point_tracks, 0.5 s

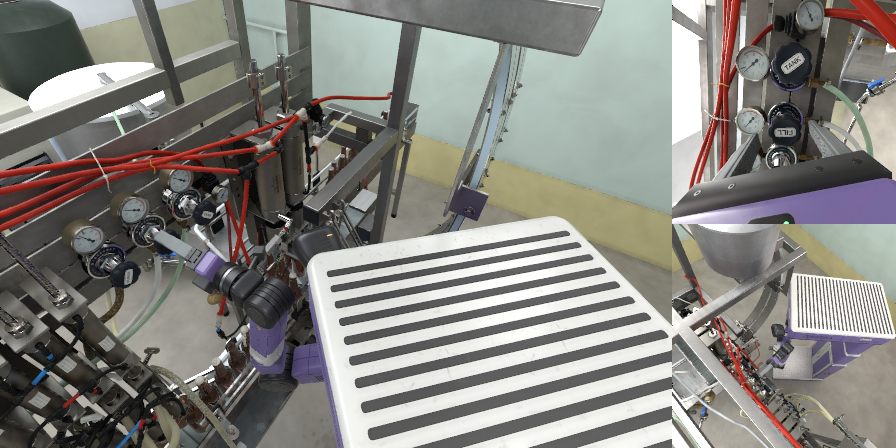R -349 49 738, -85 -38 35, 16 46 88, 82. Camera 2156, 3 -70 -71
0: (214.7, 269.4, 0.696)
1: (160.2, 235.5, 0.693)
2: (187.0, 254.3, 0.783)

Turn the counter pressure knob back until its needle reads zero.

0: (202.7, 262.6, 0.710)
1: (149.6, 229.1, 0.708)
2: (177.3, 248.3, 0.797)
